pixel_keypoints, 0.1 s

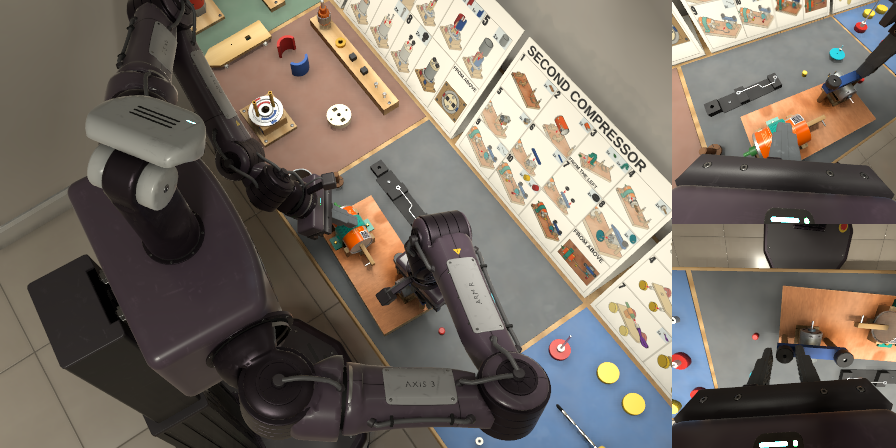R 165 132 1478, 7 39 92, -63 -69 34, 32. L 27 -6 1547, 70 28 66, 0 92 -39, 0. Base. Camera 1516, -7 -39 -92

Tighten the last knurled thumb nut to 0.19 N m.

R589571500596619500575587501 L469468504513502505513489505 B500500500
